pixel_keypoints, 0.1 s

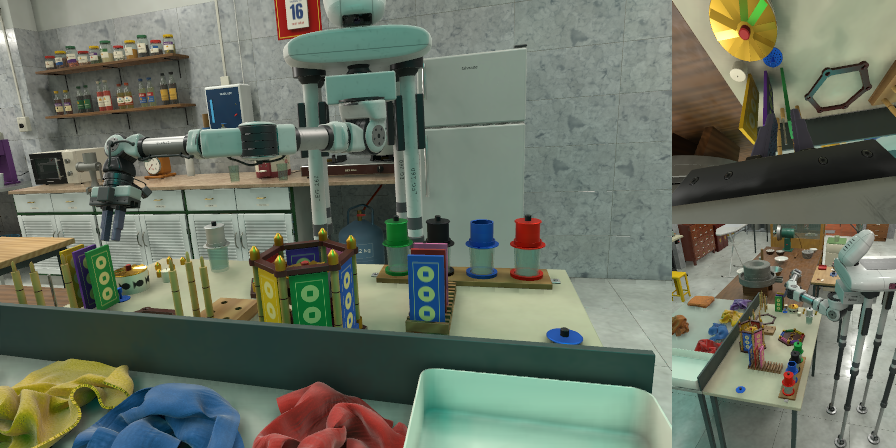R -549 29 1105, -4 98 -20, 97 -1 -24, 20. Base. Camera 416, -8 -97 -24

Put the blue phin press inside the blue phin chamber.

R275440491267513501280511502 B500500500
